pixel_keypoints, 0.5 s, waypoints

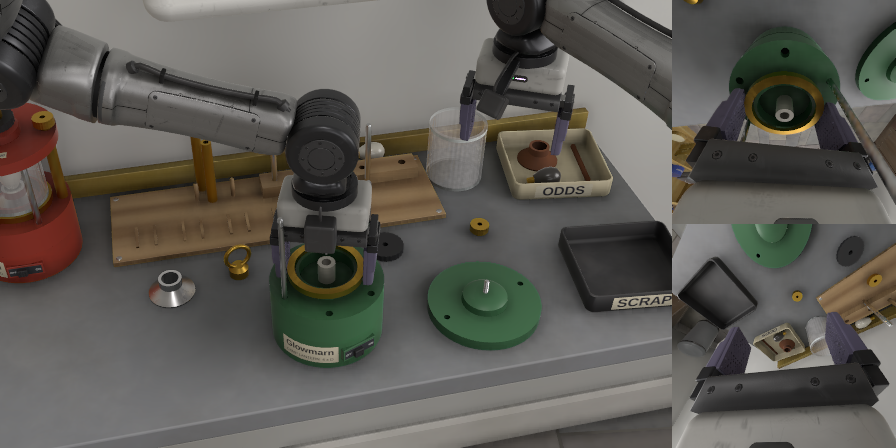R 206 -109 1040, 0 76 65, -96 -18 22, 94. L -11 43 1003, 0 76 65, 99 8 -9, 87. Base. Camera 786, 0 -76 -65

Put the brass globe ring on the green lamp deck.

L488443508539573507440560507 B500500500
